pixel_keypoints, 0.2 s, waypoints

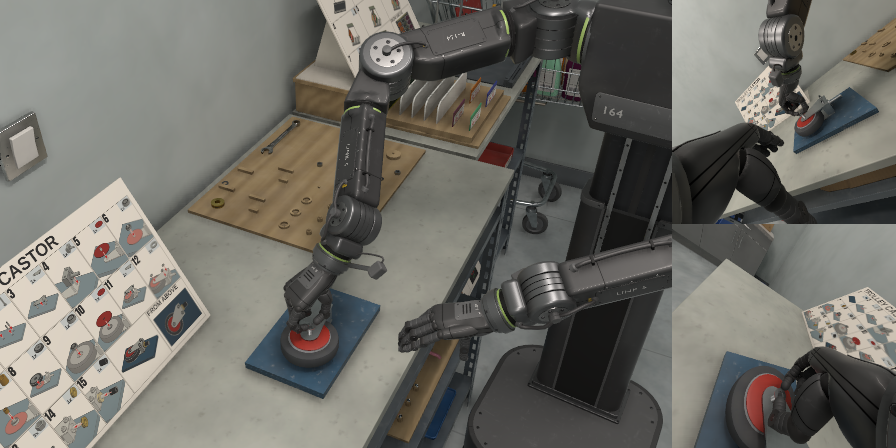R -45 173 1199, 0 79 61, -83 34 -44, 4, tips 15 27 91, 16 49 92, 5 37 56, -9 36 50, -18 34 45. L 152 189 1104, -29 74 61, 95 30 9, 81, tips 13 10 103, 18 -89 104, 3 -90 105, -11 -90 102, -24 -88 86. Base. Camera 938, 0 -79 -61

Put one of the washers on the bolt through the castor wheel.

R469572499476649498466655500t500504498i501496498m500500500r500500500l500500500 L627602500 B500500500
